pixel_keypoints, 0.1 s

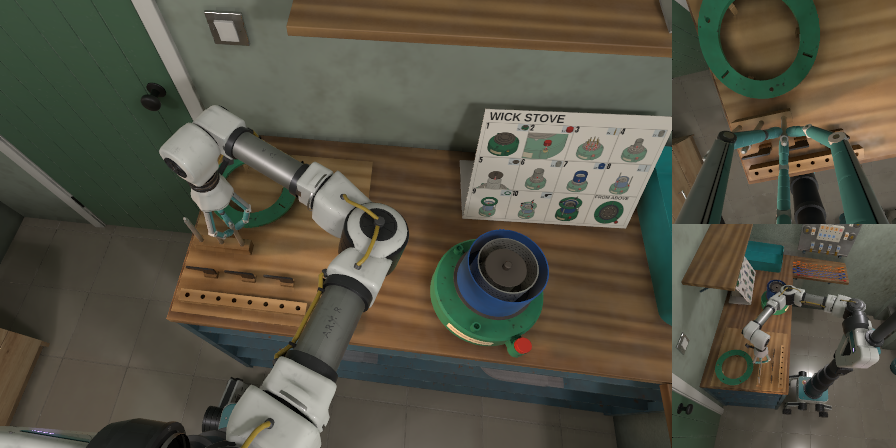R -246 6 1002, 4 45 89, 64 67 -37, 7, tips 0 -9 200, 9 5 200, -9 5 200. Base. Camera 1893, -4 -45 -89

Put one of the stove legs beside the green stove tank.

R379459483392494483396502486t500509497i488494495m513492494 B500500500
